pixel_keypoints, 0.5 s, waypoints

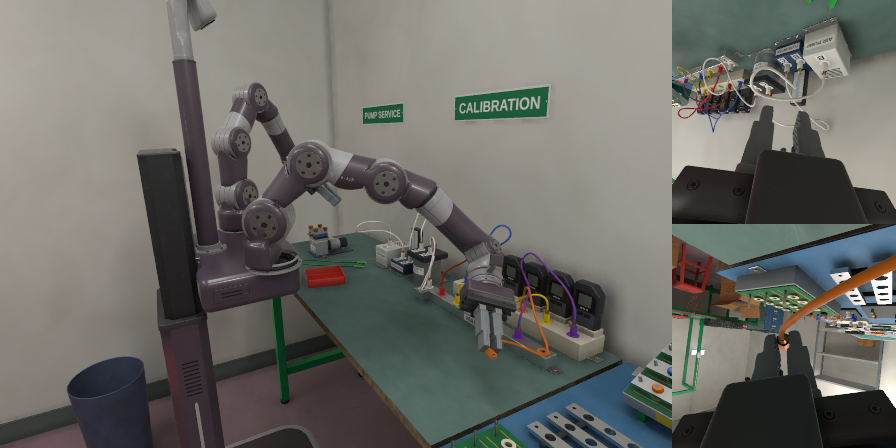R 283 222 714, -20 71 -67, 97 24 -3, 12. L 0 -84 1401, 72 69 -4, 30 -26 92, 23. Base. Camera 533, -5 -97 -25

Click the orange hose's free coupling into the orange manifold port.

R637588496665656469671661485 L475430500 B500501500
